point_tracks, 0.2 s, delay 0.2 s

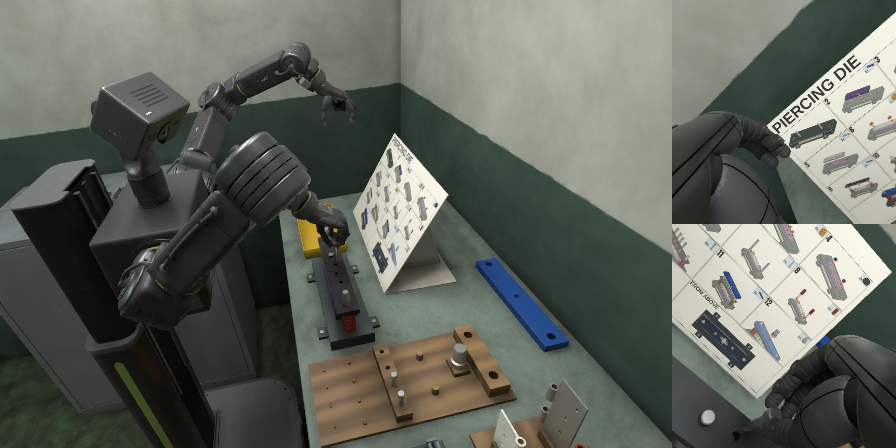R -5 43 898, 10 84 53, 98 -19 11, 4, tips 12 30 104, 20 48 105, 5 46 105, -8 35 47, -18 35 43. L 8 -296 1099, 9 84 54, -98 18 -12, 65, tips 13 0 104, 20 -78 105, 5 -78 105, -8 -34 56, -18 -33 50. Base. Camera 680, -9 -84 -54
0: (326.9, 196.4, 0.835)
1: (327.8, 242.2, 0.897)
2: (337.9, 240.2, 0.900)
3: (0.012, 0.030, 0.104)
4: (0.020, 0.048, 0.105)
5: (0.005, 0.046, 0.105)
6: (-0.008, 0.035, 0.047)
7: (-0.018, 0.035, 0.043)
10: (334.0, 76.8, 1.035)
11: (323.2, 122.4, 1.094)
12: (352.0, 118.1, 1.104)
13: (0.013, 0.000, 0.104)
14: (0.020, -0.078, 0.105)
15: (0.005, -0.078, 0.105)
16: (-0.008, -0.034, 0.056)
17: (-0.018, -0.033, 0.050)
base: (0.000, 0.000, 0.000)

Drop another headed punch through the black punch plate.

0: (326.2, 199.6, 0.839)
1: (328.0, 244.9, 0.901)
2: (336.3, 243.3, 0.903)
3: (0.013, 0.041, 0.101)
4: (0.019, 0.042, 0.103)
5: (0.005, 0.041, 0.102)
7: (-0.018, 0.034, 0.043)
10: (334.0, 76.9, 1.035)
11: (323.2, 122.5, 1.094)
12: (352.1, 118.2, 1.104)
14: (0.020, -0.079, 0.105)
16: (-0.009, -0.034, 0.055)
17: (-0.017, -0.033, 0.049)
base: (0.000, 0.000, 0.001)
